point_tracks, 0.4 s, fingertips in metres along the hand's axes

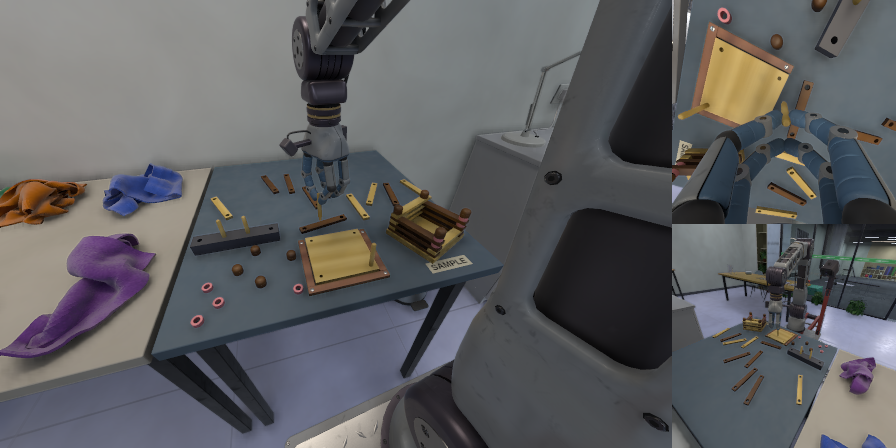R -22 -66 496, -1 78 63, -68 -47 57, 4, tips 18 -8 146, 18 13 146, -18 6 145, -18 -6 145. Base. Head -20 39. Camera 375, 0 -78 -63
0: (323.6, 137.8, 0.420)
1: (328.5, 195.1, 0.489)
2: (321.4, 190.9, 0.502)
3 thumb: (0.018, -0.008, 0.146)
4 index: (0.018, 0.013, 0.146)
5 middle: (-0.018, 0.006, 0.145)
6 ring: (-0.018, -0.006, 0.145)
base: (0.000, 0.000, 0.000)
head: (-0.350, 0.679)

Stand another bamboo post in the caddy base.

0: (365.2, 141.2, 0.426)
1: (363.9, 197.0, 0.496)
2: (357.3, 193.5, 0.507)
3 thumb: (0.018, 0.002, 0.142)
4 index: (0.018, -0.002, 0.139)
5 middle: (-0.018, -0.006, 0.139)
6 ring: (-0.018, 0.006, 0.139)
